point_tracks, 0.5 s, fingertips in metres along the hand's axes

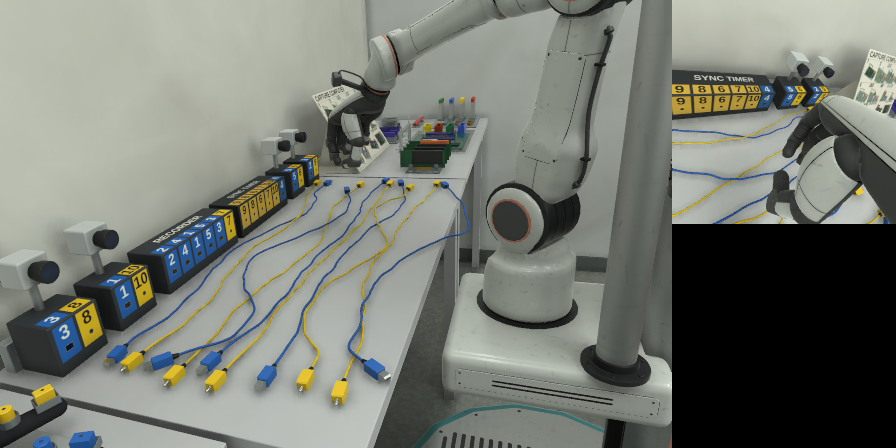R 15 -135 1158, -8 95 29, -44 -30 85, 11, tips 24 43 155, 25 88 157, 9 62 106, -14 57 94, -30 56 85. Base. Camera 429, -8 -93 -36
0: (345.4, 115.7, 1.123)
1: (344.1, 167.9, 1.145)
2: (338.4, 165.4, 1.171)
3 thumb: (0.024, 0.043, 0.155)
4 index: (0.025, 0.088, 0.157)
5 middle: (0.009, 0.062, 0.106)
6 ring: (-0.014, 0.057, 0.094)
7 little: (-0.030, 0.056, 0.085)
base: (0.000, 0.000, 0.000)

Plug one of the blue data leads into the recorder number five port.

0: (314.4, 129.3, 1.045)
1: (308.2, 184.2, 1.072)
2: (306.1, 181.3, 1.094)
3 thumb: (0.024, 0.046, 0.154)
4 index: (0.025, 0.086, 0.156)
5 middle: (0.009, 0.062, 0.104)
6 ring: (-0.014, 0.057, 0.093)
7 little: (-0.030, 0.056, 0.083)
